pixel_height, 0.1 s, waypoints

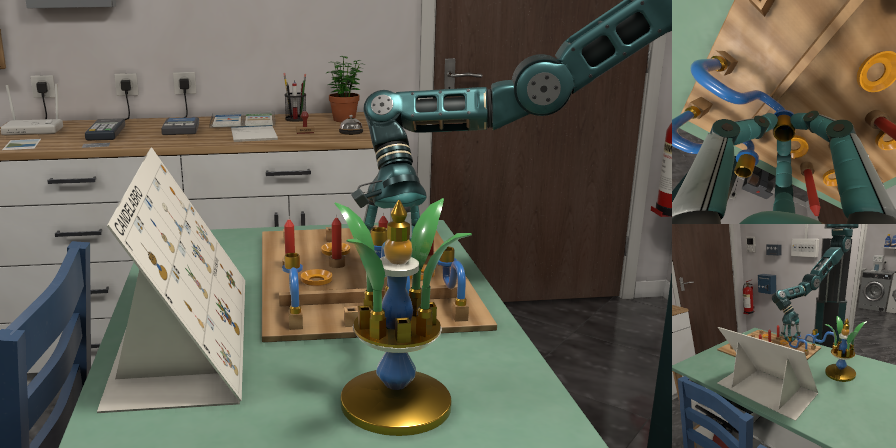R 98 481 1246, 0 100 0, -26 0 97, 20, tips 0 -18 152, 16 9 152, -17 10 152. Base. Camera 571, 0 32 95, 100 1 0

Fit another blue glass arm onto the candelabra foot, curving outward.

R394250094500500500485t500519491i478487486m524486485 B500500500
